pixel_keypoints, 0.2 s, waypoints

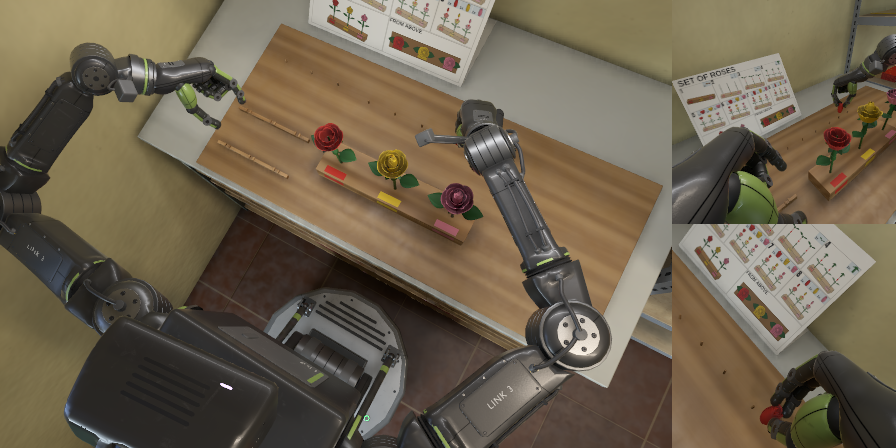R 258 -181 934, 7 19 98, 17 -97 18, 8, tips 15 33 124, 24 58 126, 6 53 125, -10 42 57, -22 42 52. L -201 -210 849, 51 51 69, -72 70 1, 31, tips 15 -15 125, 15 -79 126, 6 -44 74, -10 -40 66, -22 -39 59. Base. Camera 1017, -14 -21 -97

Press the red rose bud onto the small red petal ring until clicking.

R619319469607368473607353472t501511497i499493498m501497498r500500500l500500500 L343256500381343500401315500t500500500i500500500m500500500r500500500l500500500 B500500500
